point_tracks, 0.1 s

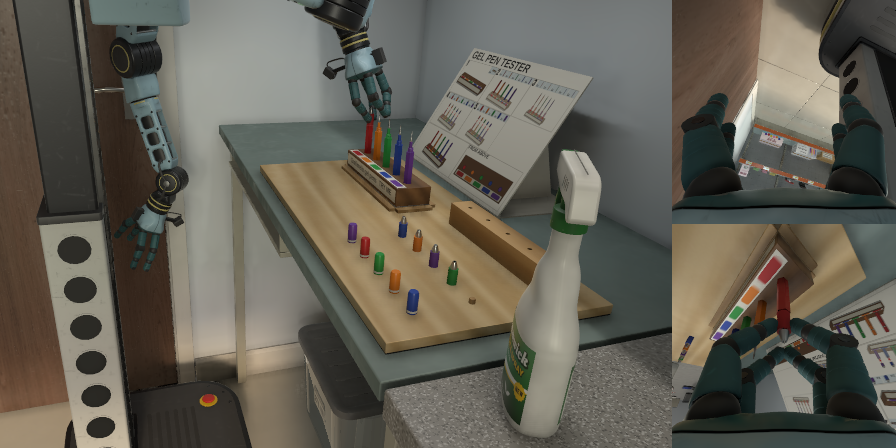R 88 -235 1214, 33 92 20, 46 -34 82, 9, tips 19 -12 130, 19 13 130, -19 6 131, -19 -5 131. L -530 67 1494, -54 80 25, 54 57 -62, 112, tips 19 66 131, 19 -66 131, -19 -66 131, -19 66 131. Base. Camera 1323, 5 -92 -40
0: (358.4, 56.2, 1.190)
1: (373.8, 113.1, 1.202)
2: (379.2, 110.6, 1.226)
3: (0.019, -0.012, 0.130)
4: (0.019, 0.013, 0.130)
5: (-0.019, 0.006, 0.131)
6: (-0.019, -0.005, 0.131)
10: (152.8, 211.8, 1.464)
11: (139.8, 264.4, 1.453)
12: (123.5, 234.3, 1.535)
13: (0.019, 0.066, 0.131)
14: (0.019, -0.066, 0.131)
15: (-0.019, -0.066, 0.131)
16: (-0.019, 0.066, 0.131)
base: (0.000, 0.000, 0.000)

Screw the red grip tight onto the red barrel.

0: (365.5, 55.5, 1.206)
1: (368.3, 112.4, 1.204)
2: (376.8, 111.9, 1.211)
3: (0.019, -0.005, 0.127)
4: (0.019, 0.002, 0.126)
5: (-0.019, -0.007, 0.124)
6: (-0.019, 0.007, 0.124)
10: (152.9, 211.9, 1.464)
11: (139.8, 264.4, 1.453)
12: (123.5, 234.3, 1.535)
